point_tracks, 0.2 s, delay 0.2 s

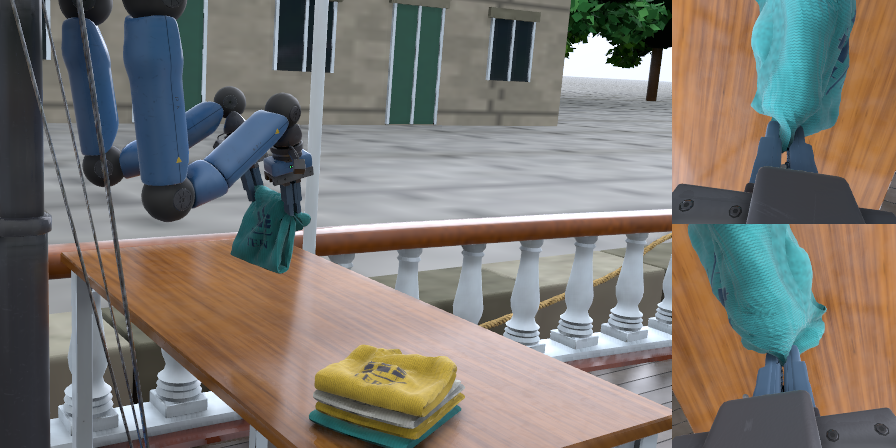R -96 -36 1814, 7 89 45, 86 -28 42, 7. L -189 -69 1950, 26 96 14, -81 30 -50, 11. Base. Camera 612, 6 -98 -20
0: (286.4, 156.0, 1.760)
1: (286.0, 208.3, 1.808)
2: (296.9, 204.9, 1.820)
10: (241.0, 144.7, 1.932)
11: (249.3, 195.8, 1.942)
12: (260.5, 192.2, 1.957)
base: (0.000, 0.000, 0.000)

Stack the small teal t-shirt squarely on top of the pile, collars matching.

0: (286.4, 155.9, 1.759)
1: (286.0, 208.2, 1.807)
2: (297.0, 204.8, 1.819)
10: (241.0, 144.4, 1.931)
11: (250.3, 195.3, 1.942)
12: (259.7, 192.2, 1.955)
base: (-0.017, -0.093, -0.001)
